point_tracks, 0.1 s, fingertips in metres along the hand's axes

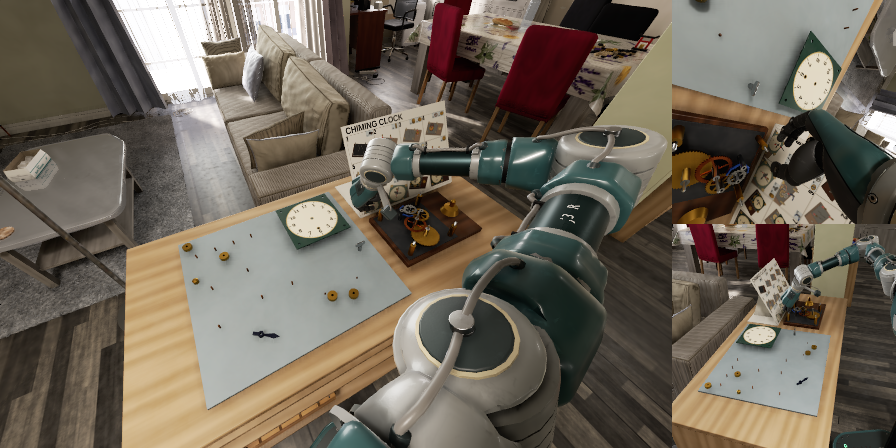R 119 -63 736, 57 9 82, -80 30 52, 32, tips 15 24 125, 24 71 125, 6 70 125, -10 40 66, -21 39 59. Base. Head -49 47. Camera 645, 0 -68 -73
0: (355.6, 193.0, 0.638)
1: (385.0, 197.8, 0.723)
2: (368.9, 204.1, 0.750)
3 thumb: (0.015, 0.024, 0.125)
4 index: (0.024, 0.071, 0.125)
5 middle: (0.006, 0.070, 0.125)
6 ring: (-0.010, 0.040, 0.066)
7 little: (-0.021, 0.039, 0.059)
base: (0.000, 0.000, 0.000)
head: (-0.849, 0.822)

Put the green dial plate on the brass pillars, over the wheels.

0: (353.4, 196.9, 0.630)
1: (381.0, 197.4, 0.720)
2: (365.5, 206.1, 0.744)
6 ring: (-0.010, 0.040, 0.065)
head: (-0.847, 0.822)
